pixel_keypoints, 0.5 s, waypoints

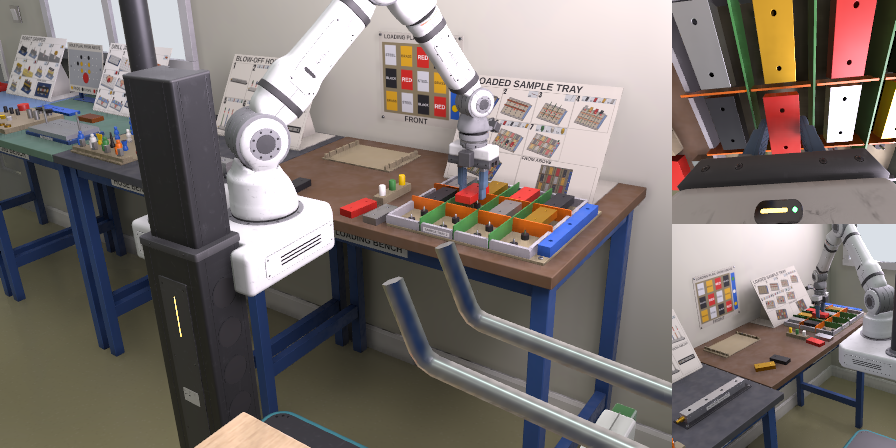R 332 -77 1678, 6 92 40, 77 21 -60, 42. Base. Camera 673, -6 -92 -40

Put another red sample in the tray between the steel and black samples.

R635389503624457501643463505
